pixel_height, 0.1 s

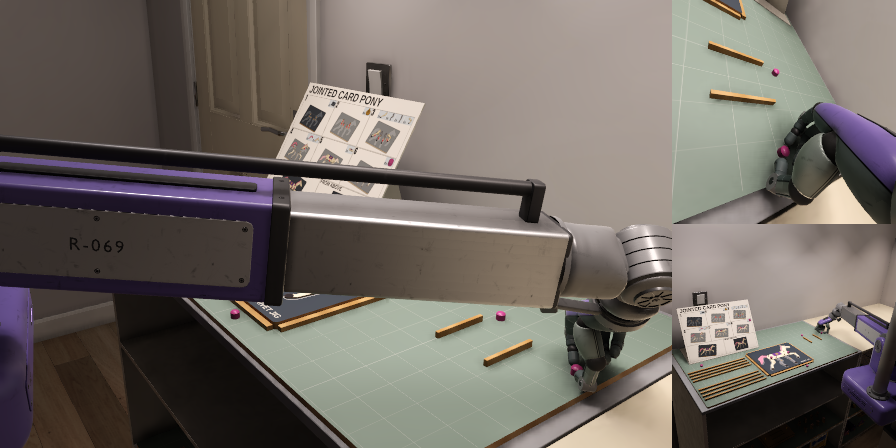R 306 446 694, 0 100 0, 13 0 99, 7, tips 17 29 104, 18 66 105, 6 36 87, -8 31 78, -18 32 70. Base. Camera 452, 0 33 94, 100 0 0

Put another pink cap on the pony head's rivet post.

R577376005500500500493t500505500i500495500m500499500r500500500l500500501
